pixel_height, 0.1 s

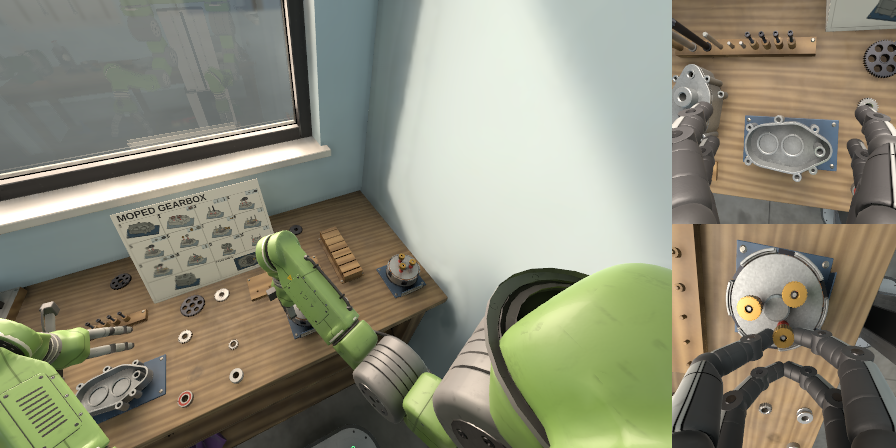R -118 680 334, 0 100 0, 57 0 -82, 12, tips 18 -14 146, 18 14 146, -18 4 145, -18 -5 145. L -553 609 196, -29 91 30, 89 15 43, 126, tips 18 74 147, 18 -74 147, -18 -74 147, -18 74 147. Base. Camera 775, 0 72 70, 100 0 0

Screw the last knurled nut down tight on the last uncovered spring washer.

R292305096500510500488t501522489i497467481m500469479r500531480 L086350165 B500500500
